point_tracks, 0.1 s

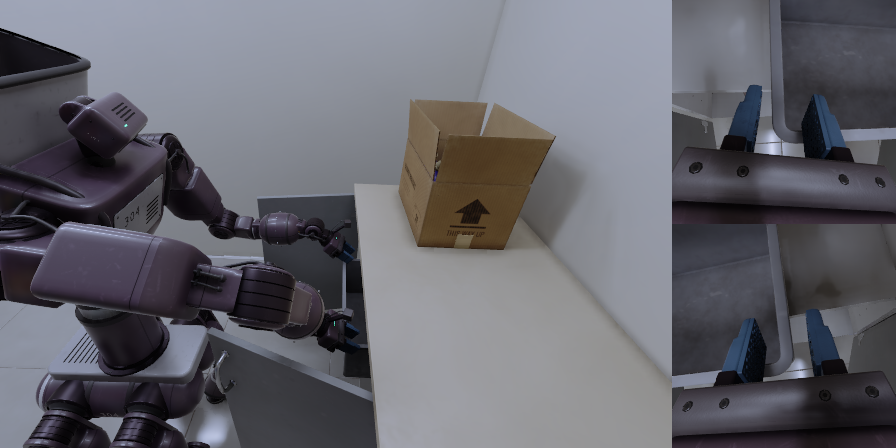R 48 336 888, 79 52 31, -3 55 -83, 40. L 52 122 1212, 77 59 24, -17 55 -82, 40. Camera 1494, 4 -83 -55
0: (317.8, 322.3, 0.851)
1: (351.6, 331.0, 0.913)
2: (351.8, 349.2, 0.863)
10: (324.5, 236.2, 1.183)
11: (347.2, 259.0, 1.187)
12: (349.3, 249.2, 1.236)

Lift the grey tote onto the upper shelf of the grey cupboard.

0: (302.1, 319.1, 0.858)
1: (337.8, 327.1, 0.918)
2: (337.2, 344.8, 0.868)
10: (312.8, 235.8, 1.182)
11: (336.1, 258.3, 1.179)
12: (339.3, 248.7, 1.228)
